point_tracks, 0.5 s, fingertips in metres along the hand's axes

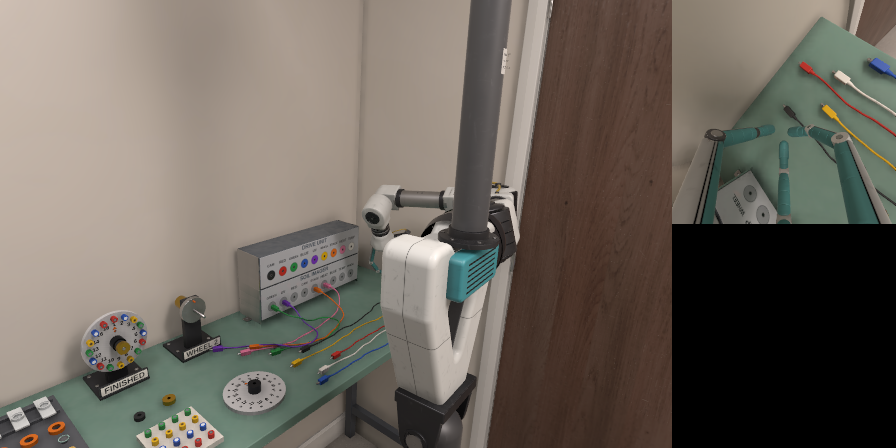R 191 173 1570, 22 74 64, -46 66 -60, 20, tips 0 -22 199, 11 6 200, -12 7 200. Base. Camera 716, 2 -96 -29
0: (383.8, 248.0, 1.494)
1: (391.1, 267.7, 1.582)
2: (386.7, 275.9, 1.558)
3 thumb: (0.000, -0.022, 0.199)
4 index: (0.011, 0.006, 0.200)
5 middle: (-0.012, 0.007, 0.200)
base: (0.000, 0.000, 0.000)

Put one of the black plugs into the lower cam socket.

0: (379.3, 268.5, 1.497)
1: (395.8, 278.3, 1.588)
2: (390.8, 288.0, 1.577)
4 index: (0.011, 0.007, 0.200)
5 middle: (-0.012, 0.006, 0.200)
